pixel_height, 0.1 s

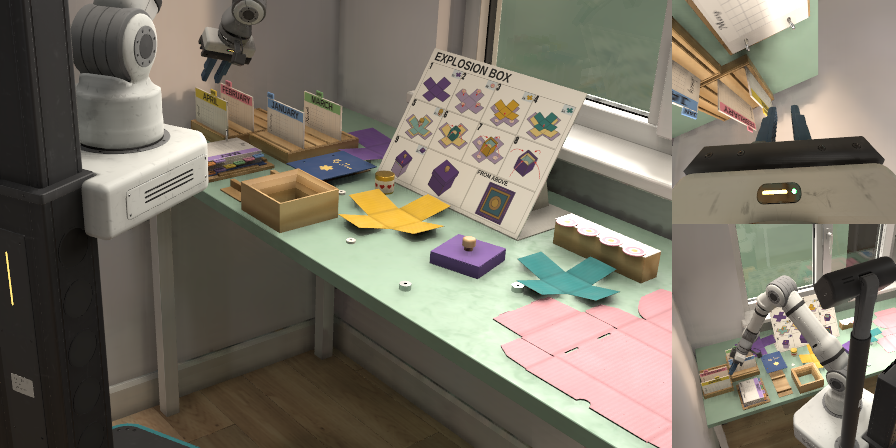R -261 559 2090, -42 81 42, -88 -24 -41, 20. Base. Camera 713, 1 40 92, 100 -3 0

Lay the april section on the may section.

R217071156499488484500 B500500500
